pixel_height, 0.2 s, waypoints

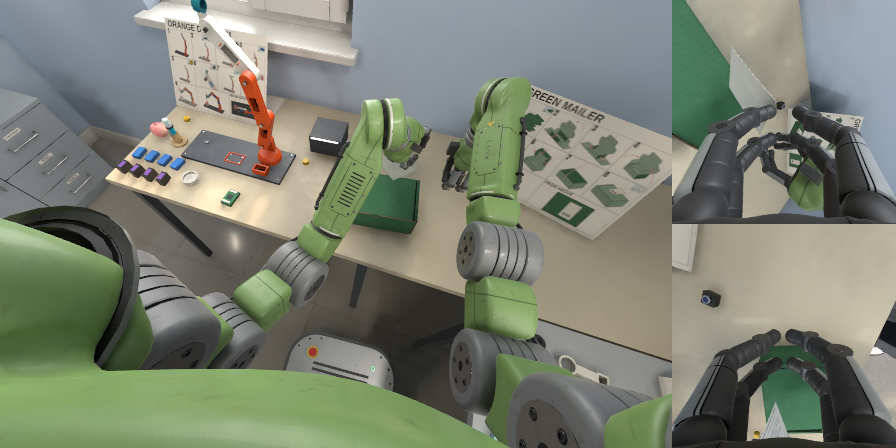R 321 576 456, 0 100 0, -20 0 -98, 4, tips 18 -11 147, 18 10 146, -18 10 146, -18 -10 147. L 192 480 492, 46 71 53, 47 -70 53, 17, tips 18 16 147, 18 -17 147, -18 -16 146, -18 16 146. Base. Camera 726, 0 87 49, 100 0 0

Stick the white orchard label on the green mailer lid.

R451182151500500500501i500500500m500500501r500500500 L416146243501502499499t500500500i500500500m500500500r500499500 B500500500
